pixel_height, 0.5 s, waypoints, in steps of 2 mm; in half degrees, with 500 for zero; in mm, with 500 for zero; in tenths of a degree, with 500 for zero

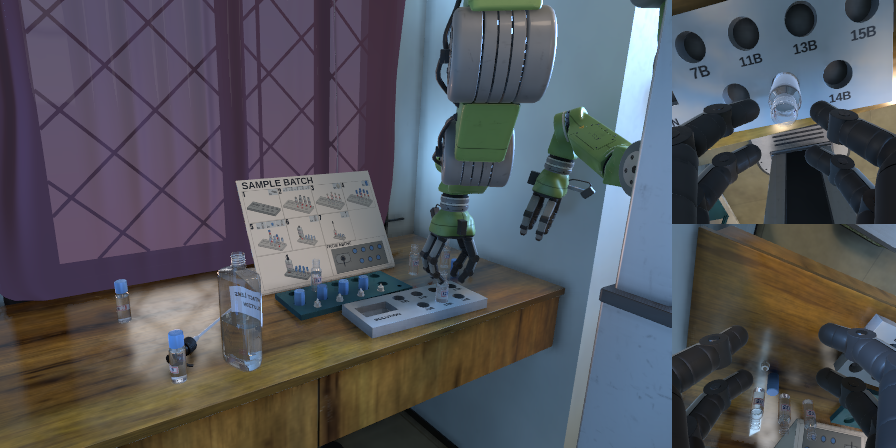R 491 287 1074, -17 98 12, -58 0 -82, 48, tips 18 -32 147, 18 32 147, -18 32 147, -18 -32 147. L 252 360 951, -2 100 -1, 97 2 25, 35, tips 18 25 147, 18 -25 147, -18 -25 146, -18 25 146. Base. Camera 1206, 0 25 97, 100 -1 0

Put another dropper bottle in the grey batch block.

R534228460500500500501t500500500i500499501m500499501r500501501 L436261436t500500500i500500500m500501500r500500500 B500500500
